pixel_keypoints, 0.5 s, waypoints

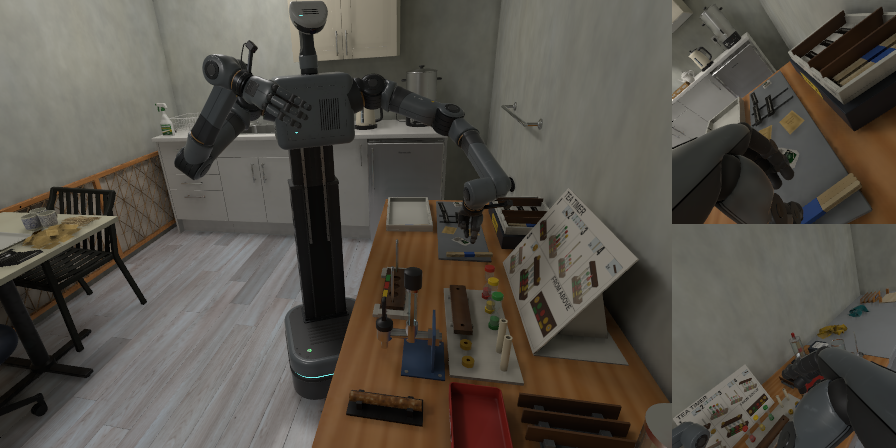R -91 -287 938, 83 36 42, 27 40 -88, 96, tips 17 -13 122, 29 106 123, 6 107 125, -18 107 121. L 452 41 1267, 6 91 40, -12 41 -90, 25, tips 17 -26 124, 25 -67 125, 6 -68 124, -13 -40 66. Base. Camera 662, -6 -91 -41

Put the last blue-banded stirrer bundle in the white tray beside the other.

R418287503458320502467329502t500500500 L635470502634525498630514506t500500500i500500500m500500500r500500500 B500500500
